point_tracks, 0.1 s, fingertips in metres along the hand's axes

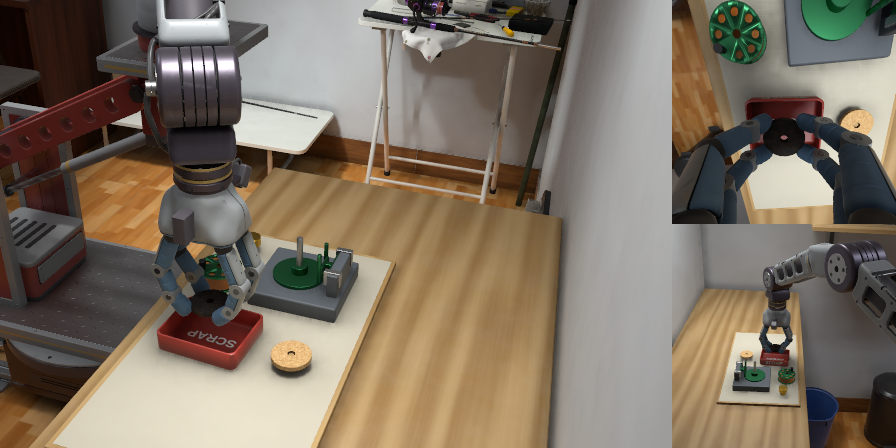R -142 85 820, -4 86 51, 94 21 -28, 24, tips 19 -20 146, 18 21 146, -18 21 146, -18 -21 146. Base. Camera 561, 4 -86 -51
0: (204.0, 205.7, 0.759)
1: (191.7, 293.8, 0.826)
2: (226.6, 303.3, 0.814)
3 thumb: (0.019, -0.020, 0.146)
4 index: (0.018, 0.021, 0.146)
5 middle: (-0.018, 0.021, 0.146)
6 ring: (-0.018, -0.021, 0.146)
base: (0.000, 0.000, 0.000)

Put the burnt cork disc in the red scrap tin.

0: (204.6, 212.0, 0.762)
1: (198.1, 300.8, 0.827)
2: (221.2, 307.2, 0.819)
3 thumb: (0.019, -0.012, 0.143)
4 index: (0.018, 0.009, 0.142)
5 middle: (-0.018, 0.009, 0.142)
6 ring: (-0.018, -0.008, 0.142)
